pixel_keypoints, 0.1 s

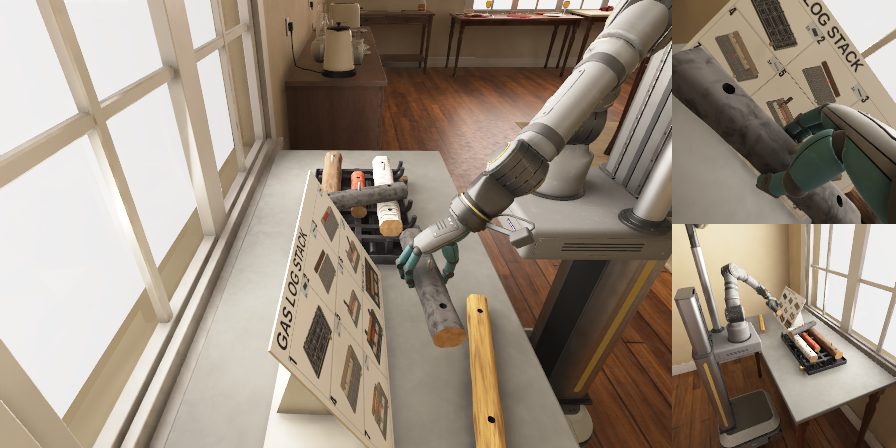R 148 90 628, 0 83 55, -100 3 -4, 40, tips 13 13 104, 18 65 105, 3 65 105. Base. Camera 1373, -1 -83 -56

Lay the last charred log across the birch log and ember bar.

R588427555591519554566523549t501516497i500490498m500494499 B500500500
